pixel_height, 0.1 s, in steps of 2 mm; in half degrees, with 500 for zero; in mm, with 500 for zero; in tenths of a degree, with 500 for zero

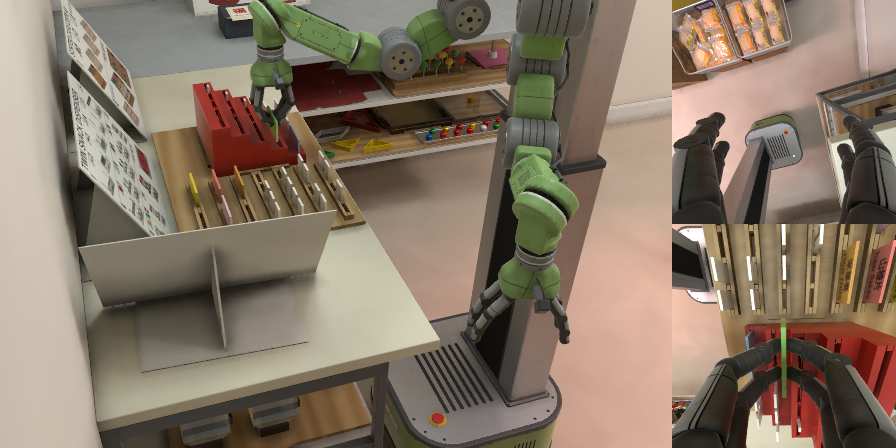R -136 868 1586, -1 100 -1, -95 -1 -32, 0, tips 19 -8 146, 18 8 147, -18 8 146, -18 -8 146. L 321 901 924, 0 100 0, -100 0 1, 126, tips 18 74 147, 18 -74 147, -18 -74 147, -18 74 147. Base. Camera 1872, 1 60 80, 100 -2 0

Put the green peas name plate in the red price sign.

R275116493501500499500t500512495i500483492m500484492r500516493 L517328486500500500500
